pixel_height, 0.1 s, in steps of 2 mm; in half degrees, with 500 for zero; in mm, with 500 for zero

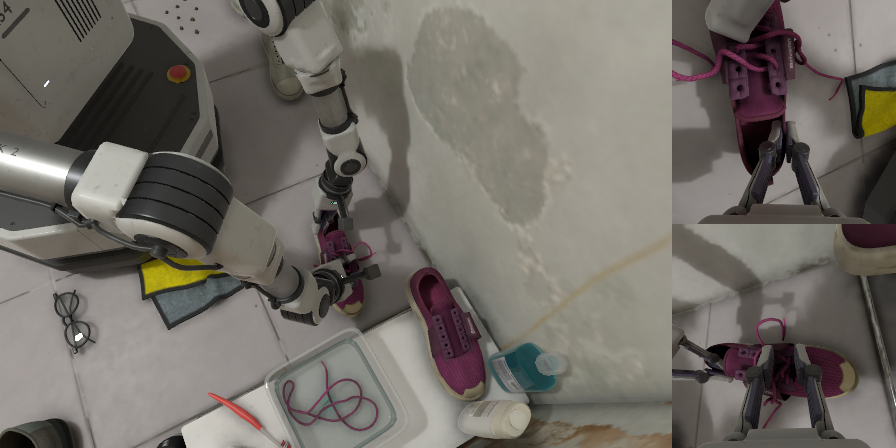R 80 856 276, 43 74 52, 40 35 -85, 26. L 11 884 381, -21 93 -29, -95 -27 -16, 4. Camera 947, 5 91 40, 100 -5 0

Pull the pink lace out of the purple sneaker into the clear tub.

R351265046500500500474 L319226032500500500497
